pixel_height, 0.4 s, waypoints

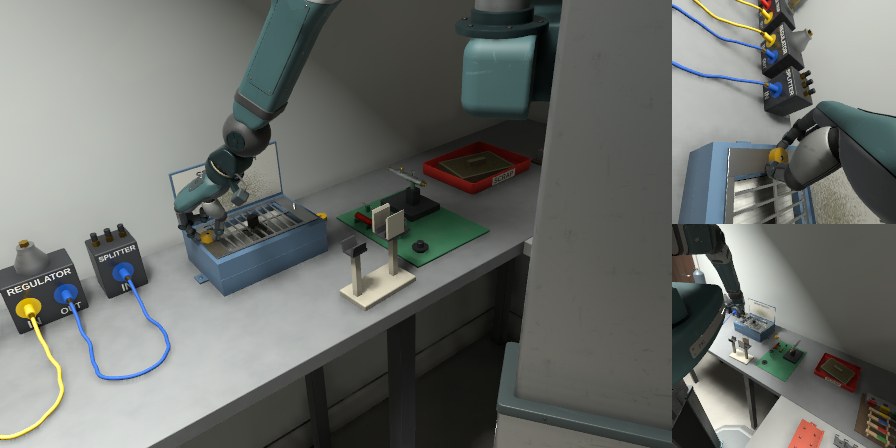R -271 501 872, 2 97 23, -100 0 8, 8, tips 18 30 123, 17 64 124, 6 43 67. Camera 590, -3 49 87, 100 7 0

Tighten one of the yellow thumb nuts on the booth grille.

R206233089472540508492t500525490i503477491m500500497
